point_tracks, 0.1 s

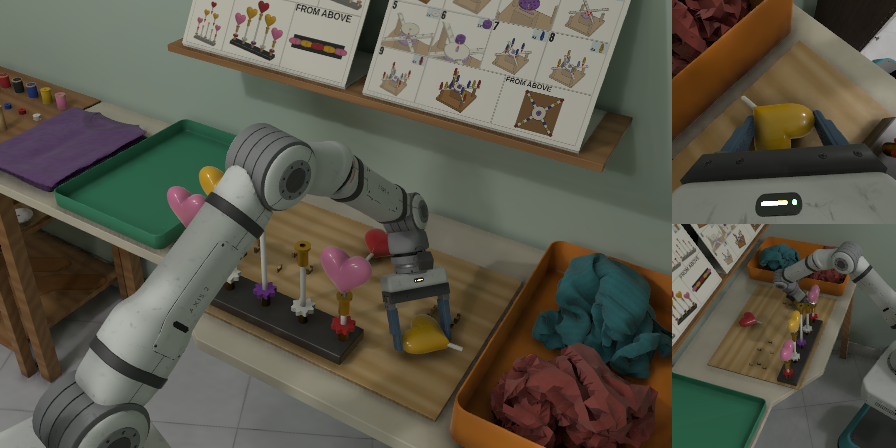R 153 203 1239, 15 99 2, -96 15 -26, 82. Base. Camera 1685, 2 -82 -57
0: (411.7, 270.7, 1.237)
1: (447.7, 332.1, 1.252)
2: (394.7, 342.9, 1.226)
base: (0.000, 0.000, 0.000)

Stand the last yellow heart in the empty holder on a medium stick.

0: (413.1, 255.9, 1.218)
1: (444.6, 319.3, 1.237)
2: (395.4, 327.6, 1.217)
